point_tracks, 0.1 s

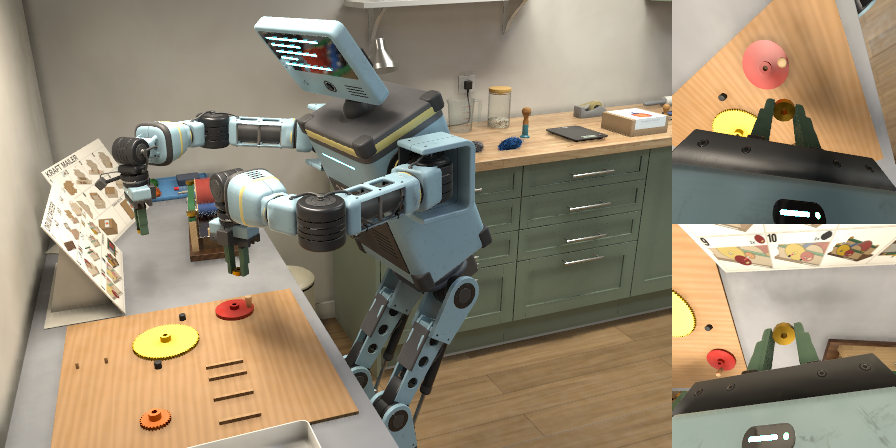R -509 11 1751, 4 93 35, -48 -30 83, 29. L -232 107 1577, 4 93 35, 87 14 -47, 27. Base. Camera 1620, -4 -93 -36
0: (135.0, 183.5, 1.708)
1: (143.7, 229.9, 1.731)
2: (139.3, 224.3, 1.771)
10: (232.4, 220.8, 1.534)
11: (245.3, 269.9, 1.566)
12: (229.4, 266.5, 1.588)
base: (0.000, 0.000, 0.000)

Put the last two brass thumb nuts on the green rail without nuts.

0: (129.2, 169.3, 1.737)
1: (137.3, 213.4, 1.772)
2: (134.4, 211.4, 1.788)
10: (221.4, 208.2, 1.567)
11: (229.8, 255.4, 1.606)
12: (222.3, 254.4, 1.613)
